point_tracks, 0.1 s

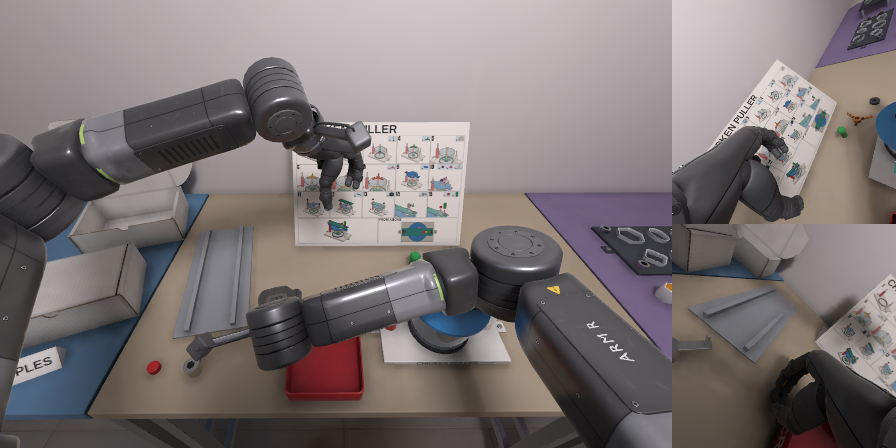R -115 205 558, -1 72 70, -26 -67 69, 22, tips 15 29 124, 24 67 125, 6 66 125, -10 40 58, -21 40 52. L 9 -59 524, 3 72 69, -57 58 -58, 63, tips 15 -8 124, 24 -85 125, 7 -86 125, -10 -41 66, -22 -39 60. Base. Camera 547, 0 -75 -66
0: (267.0, 294.2, 0.475)
1: (277.8, 337.5, 0.544)
2: (275.2, 317.7, 0.573)
3: (0.015, 0.029, 0.124)
4: (0.024, 0.067, 0.125)
5: (0.006, 0.066, 0.125)
6: (-0.010, 0.040, 0.058)
7: (-0.021, 0.040, 0.052)
10: (338.4, 129.4, 0.441)
11: (326.5, 203.2, 0.500)
12: (351.7, 180.0, 0.548)
13: (0.015, -0.008, 0.124)
14: (0.024, -0.085, 0.125)
15: (0.007, -0.086, 0.125)
16: (-0.010, -0.041, 0.066)
17: (-0.022, -0.039, 0.060)
base: (0.000, 0.000, 0.000)

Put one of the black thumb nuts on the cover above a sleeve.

0: (264.4, 279.3, 0.449)
1: (275.6, 323.1, 0.523)
2: (273.8, 310.0, 0.542)
3: (0.016, 0.040, 0.121)
4: (0.023, 0.061, 0.123)
5: (0.006, 0.061, 0.124)
6: (-0.010, 0.041, 0.057)
10: (338.6, 129.3, 0.441)
11: (326.5, 203.2, 0.500)
12: (351.8, 180.0, 0.548)
13: (0.014, -0.008, 0.124)
15: (0.007, -0.085, 0.126)
17: (-0.021, -0.039, 0.059)
